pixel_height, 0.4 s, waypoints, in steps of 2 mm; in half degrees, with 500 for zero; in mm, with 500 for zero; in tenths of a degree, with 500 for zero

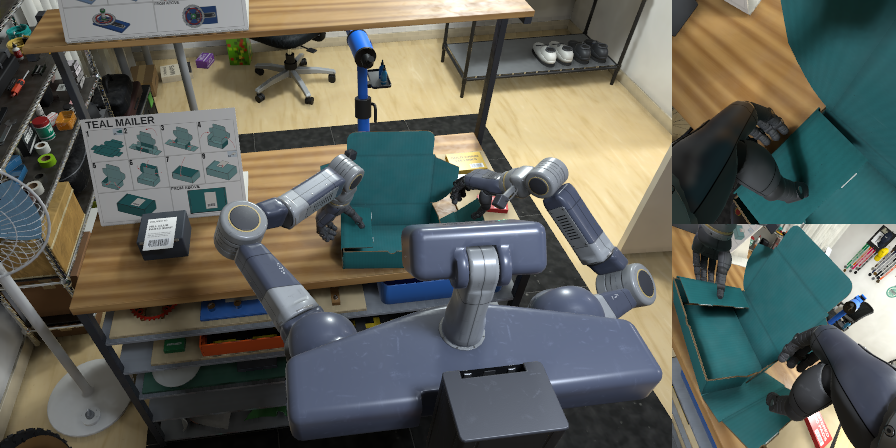R 300 883 937, -18 97 14, -65 -23 73, 43, tips 15 18 124, 21 76 125, 4 76 125, -12 77 122, -27 79 109. L 3 987 976, 45 89 5, 86 -43 -26, 67, tips 16 -1 124, 21 -84 126, 4 -82 125, -12 -83 122, -28 -86 109. Base. Camera 1926, -2 71 71, 100 2 0

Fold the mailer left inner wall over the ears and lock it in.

R480208516512489515501t500499500i500500499m500500500r500500500l500500500 L346229470494473502479t499479499i500504500m500500500r500502500l500503500 B500500500
